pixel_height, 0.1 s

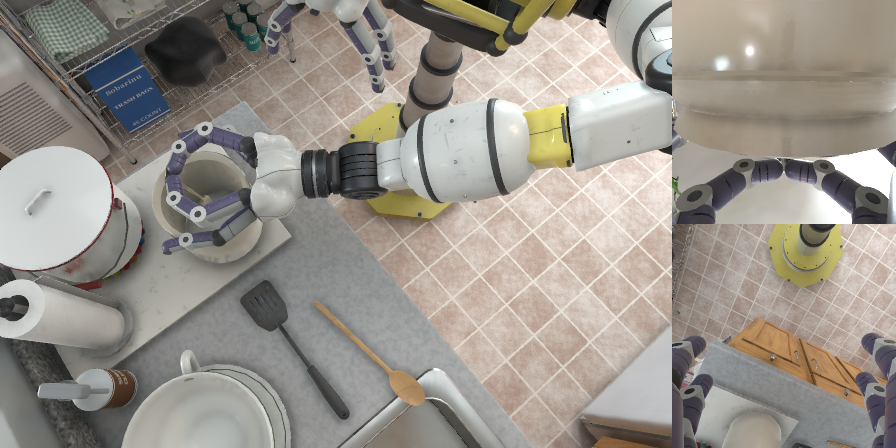R -13 771 629, 0 100 0, 92 0 -40, 202, tips 29 -117 235, 29 116 235, -29 116 235, -29 -116 235. L -291 748 332, -100 9 -2, 2 0 -100, 188, tips 29 109 235, 29 -105 225, -29 -13 210, -29 14 210. Camera 999, 0 95 32, 100 0 0

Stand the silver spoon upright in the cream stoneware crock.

R330052228 L177186230500501501501i500500500m500503498r500497498
